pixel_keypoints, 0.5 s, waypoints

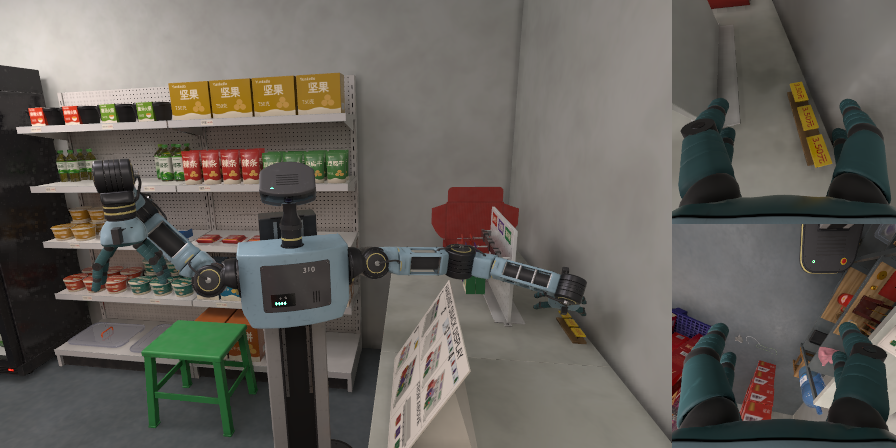R -437 117 851, 4 97 25, 98 -9 19, 112, tips 19 -66 131, 19 66 131, -19 66 131, -19 -66 131. L 716 257 1270, 35 36 86, 91 7 -40, 112, tips 19 66 131, 19 -66 131, -19 -66 131, -19 66 131. Base. Camera 701, -4 -97 -25

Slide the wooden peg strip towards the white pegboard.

R287499500264585500329575500i500500500m500500500 L727614514746629513699619513i500500500m500500500r500500500 B500500500
